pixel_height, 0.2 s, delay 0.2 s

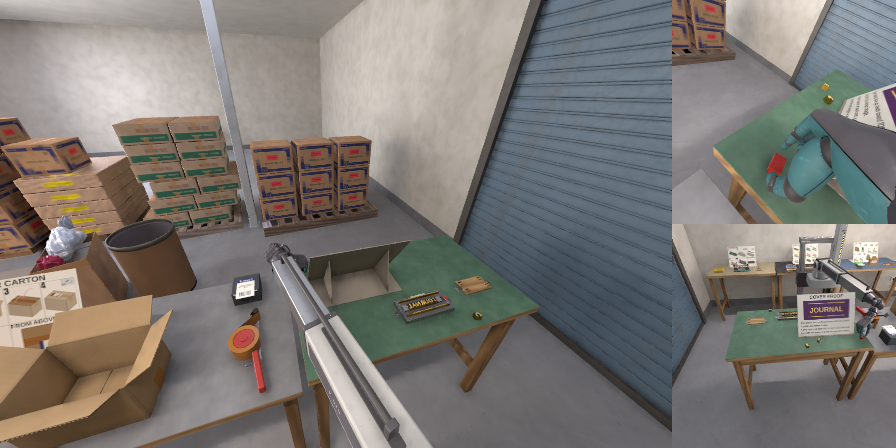R -186 752 835, -14 97 22, 84 0 54, 20, tips 15 21 122, 15 74 123, 6 37 87, -9 31 78, -18 32 70. Base. Camera 786, 0 51 86, 100 0 0

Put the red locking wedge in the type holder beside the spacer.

R297270024500499500499t500500500i500500500m500500500r500500500l501500500 B500500500
